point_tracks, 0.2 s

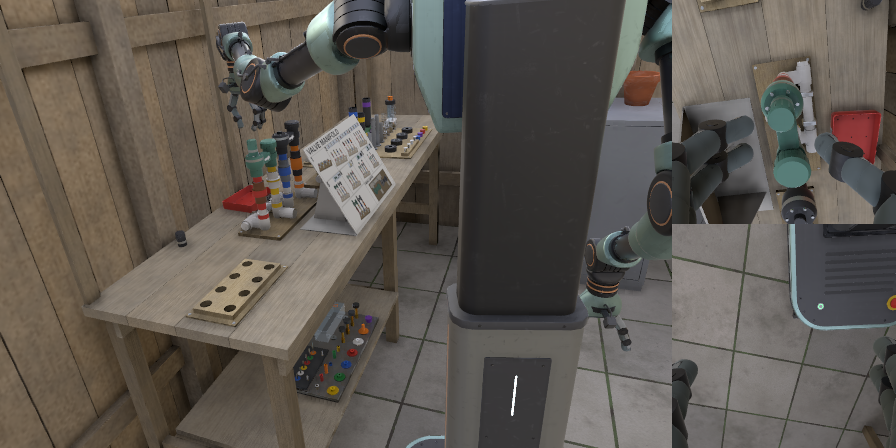R 577 273 1092, 8 90 43, -99 2 14, 126, tips 0 -75 146, 12 74 147, -12 74 147. L -251 -287 1382, 9 89 44, -83 -18 52, 45, tips 0 32 145, 12 -30 146, -12 -31 146. Base. Camera 1451, -8 -90 -43
0: (598.2, 299.8, 1.040)
1: (624.4, 344.1, 1.082)
2: (555.9, 343.3, 1.102)
3: (0.000, -0.075, 0.146)
4: (0.012, 0.074, 0.147)
5: (-0.012, 0.074, 0.147)
10: (240.0, 80.0, 1.329)
11: (239.1, 122.1, 1.399)
12: (255.9, 123.7, 1.365)
13: (0.000, 0.032, 0.145)
14: (0.012, -0.030, 0.146)
15: (-0.012, -0.031, 0.146)
base: (0.000, 0.000, 0.000)

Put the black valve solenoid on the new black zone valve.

0: (598.2, 299.8, 1.040)
1: (624.4, 344.1, 1.082)
2: (555.8, 343.3, 1.102)
10: (240.1, 80.0, 1.329)
11: (239.1, 122.2, 1.399)
12: (255.9, 123.7, 1.364)
13: (0.000, 0.032, 0.146)
14: (0.012, -0.031, 0.146)
15: (-0.012, -0.032, 0.146)
